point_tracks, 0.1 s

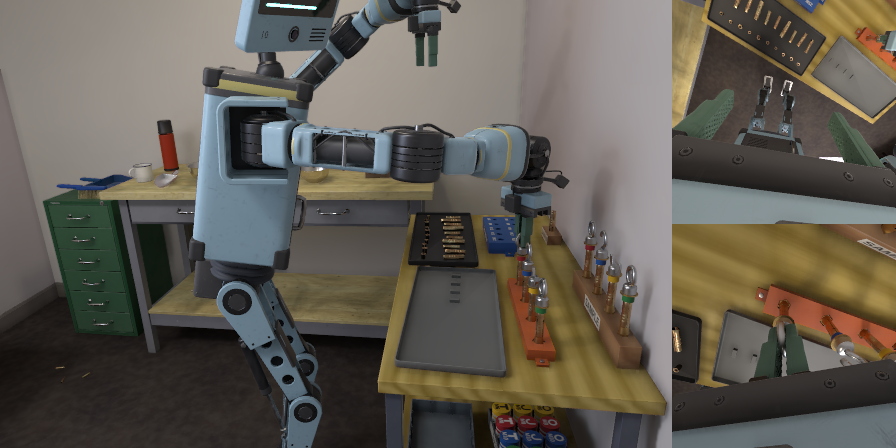R 432 38 1155, 6 95 32, 36 27 -89, 7. L 239 -431 1324, 6 95 32, 10 31 -95, 110. Base. Camera 558, -6 -95 -31
0: (524.9, 189.1, 1.117)
1: (517.9, 237.6, 1.167)
2: (525.9, 241.1, 1.143)
10: (424.9, 11.7, 1.286)
11: (432.3, 60.7, 1.263)
12: (418.8, 60.6, 1.386)
base: (0.000, 0.000, 0.000)

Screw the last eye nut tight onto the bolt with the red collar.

0: (524.4, 189.0, 1.118)
1: (520.4, 237.7, 1.166)
2: (522.5, 240.8, 1.146)
